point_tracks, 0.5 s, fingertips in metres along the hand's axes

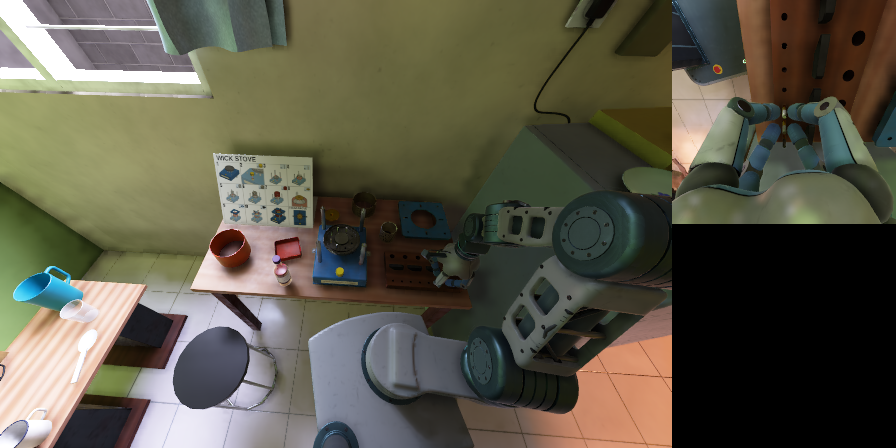R 346 171 741, 0 61 79, 75 -52 40, 21, tips 0 -20 157, 20 0 157, 0 20 157, -20 0 157. Base. Head -11 52. Camera 770, 0 -61 -79
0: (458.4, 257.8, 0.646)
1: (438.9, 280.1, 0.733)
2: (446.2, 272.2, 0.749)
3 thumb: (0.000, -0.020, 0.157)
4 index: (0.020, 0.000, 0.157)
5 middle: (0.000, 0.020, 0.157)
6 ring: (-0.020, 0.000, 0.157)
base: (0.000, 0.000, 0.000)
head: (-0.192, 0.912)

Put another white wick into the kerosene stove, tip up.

0: (455.9, 260.1, 0.657)
1: (438.7, 280.0, 0.748)
2: (442.7, 275.7, 0.757)
3 thumb: (0.000, -0.010, 0.157)
4 index: (0.013, 0.000, 0.157)
5 middle: (0.000, 0.011, 0.157)
6 ring: (-0.011, 0.000, 0.157)
head: (-0.190, 0.912)
